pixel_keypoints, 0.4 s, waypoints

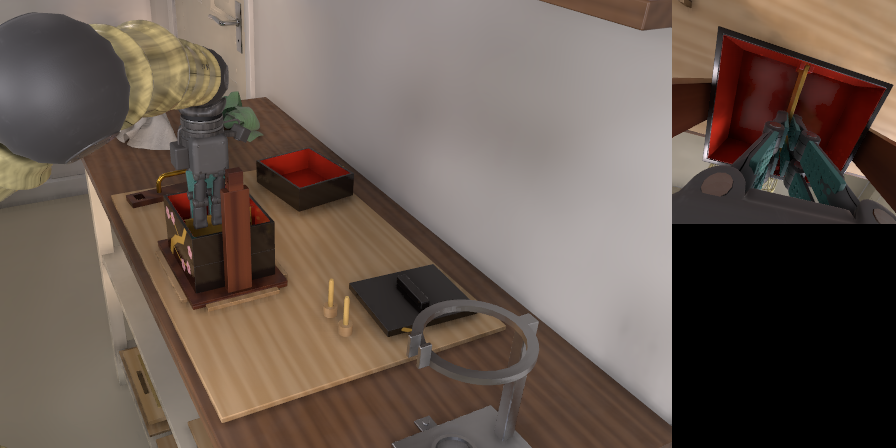R -209 -15 1124, -4 87 49, 46 45 -76, 3. Base. Camera 1517, 4 -87 -49

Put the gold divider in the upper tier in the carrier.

R368383501369477505375492496 B500500500
